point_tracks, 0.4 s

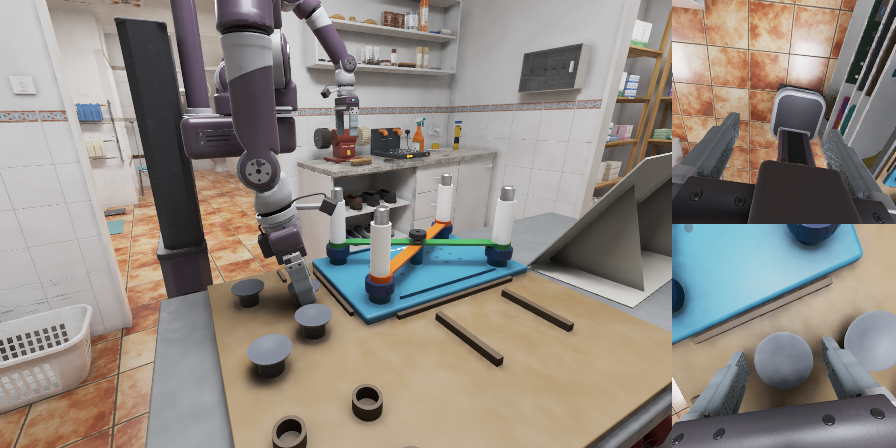R -58 109 576, 28 89 36, 21 31 -93, 80. L 38 -336 1149, 2 95 32, 43 28 -86, 94. Base. Camera 1192, -2 -95 -32
0: (280.9, 224.6, 0.532)
1: (300.2, 270.3, 0.622)
2: (306.7, 297.0, 0.530)
10: (345.0, 96.0, 1.110)
11: (352.9, 131.8, 1.100)
12: (338.6, 130.9, 1.198)
base: (0.000, 0.000, 0.000)

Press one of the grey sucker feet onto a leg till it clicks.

0: (281.5, 231.4, 0.537)
1: (300.4, 276.2, 0.626)
2: (306.7, 303.4, 0.534)
10: (345.0, 96.0, 1.109)
11: (352.9, 131.8, 1.099)
12: (338.6, 130.8, 1.197)
